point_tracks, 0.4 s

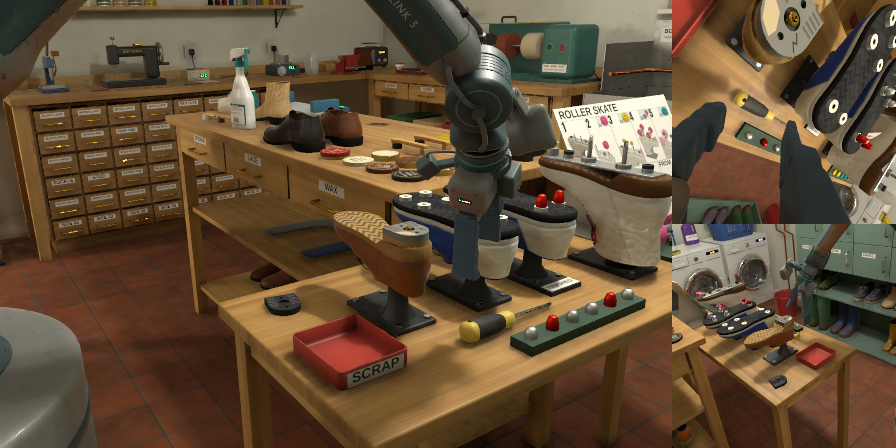R 214 15 864, 22 68 70, 50 -69 52, 68. Camera 447, -3 -95 -31
0: (482.3, 171.4, 0.780)
1: (474.3, 256.3, 0.841)
2: (497.6, 212.6, 0.887)

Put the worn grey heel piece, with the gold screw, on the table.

0: (461.7, 151.2, 0.777)
1: (467.7, 232.4, 0.847)
2: (440.3, 187.6, 0.899)
